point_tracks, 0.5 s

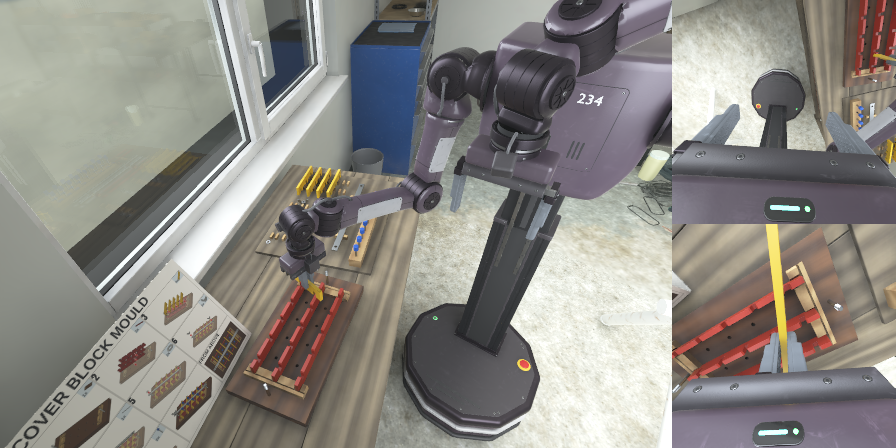R -76 153 931, 6 74 67, 72 -50 49, 8. L 249 -13 558, 6 75 66, -80 -36 48, 110. Base. Camera 854, -5 -75 -66
0: (300.8, 249.4, 0.851)
1: (302.4, 283.8, 0.924)
2: (310.4, 277.7, 0.938)
10: (512.7, 148.2, 0.479)
11: (452.3, 201.4, 0.589)
12: (535.3, 230.4, 0.527)
base: (0.000, 0.000, 0.000)

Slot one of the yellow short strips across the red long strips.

0: (286.8, 289.0, 0.757)
1: (291.4, 323.5, 0.831)
2: (296.5, 317.1, 0.843)
10: (512.6, 148.2, 0.479)
11: (452.3, 201.4, 0.589)
12: (535.3, 230.4, 0.527)
